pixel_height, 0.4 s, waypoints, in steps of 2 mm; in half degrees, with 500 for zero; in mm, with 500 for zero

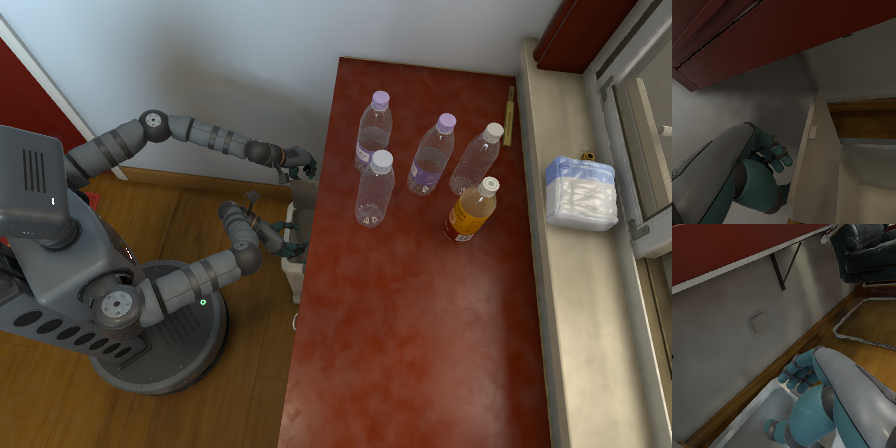R -70 1132 502, 77 56 32, 38 0 -92, 47, tips 15 14 124, 21 76 126, 4 76 125, -13 77 122, -28 74 110. L -60 1083 681, 12 99 -4, -83 8 -56, 20, tips 15 -30 125, 21 -64 126, 4 -64 125, -12 -65 122, -28 -67 109. Camera 1609, 3 90 43, 100 -3 0

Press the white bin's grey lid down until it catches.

R281262243499512502534t500485500i500518500m500518500r500517500l500522496 L302202256495509500499t500500499i500500500m500500500r500499500l500500500
